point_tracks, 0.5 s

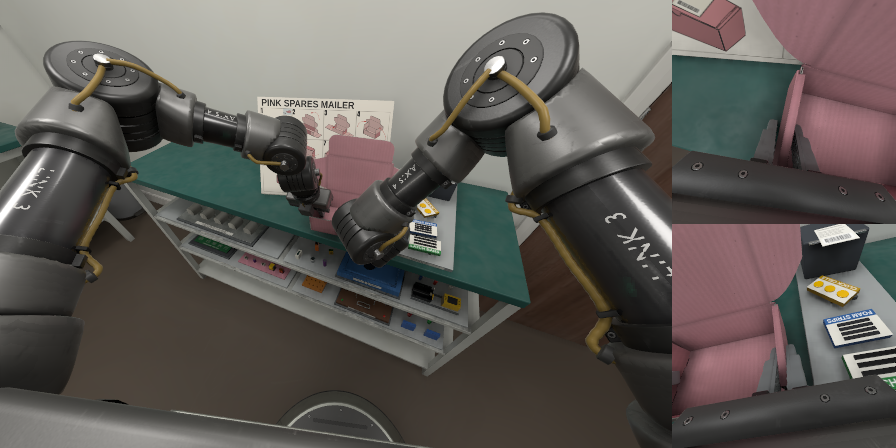R 133 -1 618, 23 -16 96, 96 20 -19, 8. L -56 -35 676, 12 34 93, 96 19 -20, 20. Base. Head 6 46. Camera 485, 0 -70 -71
0: (382.2, 231.4, 0.503)
1: (378.2, 221.7, 0.621)
2: (388.5, 223.7, 0.615)
10: (306.9, 192.7, 0.564)
11: (322.7, 212.5, 0.672)
12: (310.1, 210.1, 0.679)
base: (0.000, 0.000, 0.000)
head: (0.107, 0.796)

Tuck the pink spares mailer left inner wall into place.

0: (382.1, 231.5, 0.503)
1: (379.8, 222.0, 0.620)
2: (387.1, 223.5, 0.616)
10: (307.9, 189.7, 0.567)
11: (324.1, 206.7, 0.678)
12: (311.6, 204.3, 0.686)
